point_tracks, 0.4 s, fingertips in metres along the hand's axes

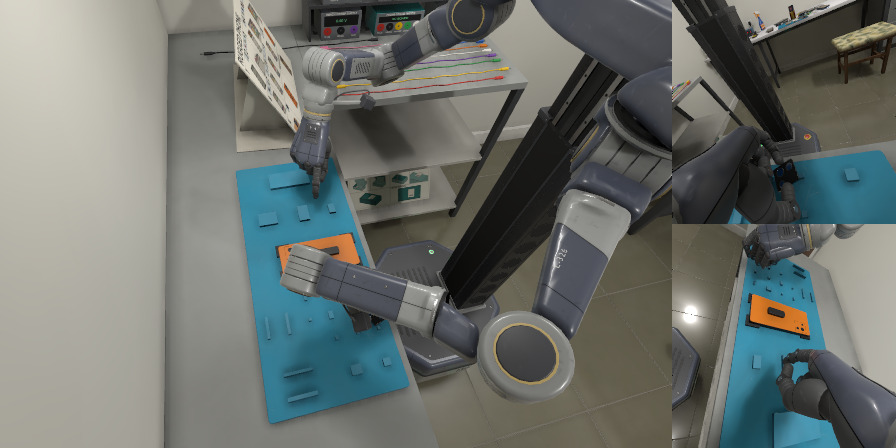R -42 -125 870, -1 41 91, -28 87 -40, 0, tips 33 78 94, 28 110 121, 5 40 64, -10 37 59, -22 38 55. L 79 182 720, 10 73 67, -84 43 -34, 14, tips 17 -26 107, 17 -66 108, 6 -43 68, -10 -41 61, -21 -40 55. Base. Camera 1518, 5 -57 -82
0: (315.0, 139.2, 0.761)
1: (318.5, 167.2, 0.874)
2: (316.0, 174.0, 0.866)
3 thumb: (0.033, 0.078, 0.094)
4 index: (0.028, 0.110, 0.121)
5 middle: (0.005, 0.040, 0.064)
6 ring: (-0.010, 0.037, 0.059)
7 little: (-0.022, 0.038, 0.055)
10: (373.1, 276.5, 0.640)
11: (367.8, 319.6, 0.714)
12: (381.6, 310.6, 0.726)
13 thumb: (0.017, -0.026, 0.107)
14 index: (0.017, -0.066, 0.108)
15 middle: (0.006, -0.043, 0.068)
16 ring: (-0.010, -0.041, 0.061)
17 little: (-0.021, -0.040, 0.055)
base: (0.000, 0.000, 0.000)

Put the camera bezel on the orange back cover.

0: (314.2, 133.8, 0.772)
1: (317.9, 161.7, 0.885)
2: (315.5, 168.5, 0.877)
3 thumb: (0.033, 0.078, 0.095)
4 index: (0.029, 0.110, 0.121)
7 little: (-0.022, 0.037, 0.055)
10: (355.7, 264.9, 0.641)
11: (354.4, 306.6, 0.720)
12: (365.2, 296.3, 0.734)
13 thumb: (0.017, -0.027, 0.106)
14 index: (0.018, -0.064, 0.107)
15 middle: (0.006, -0.043, 0.069)
16 ring: (-0.010, -0.041, 0.062)
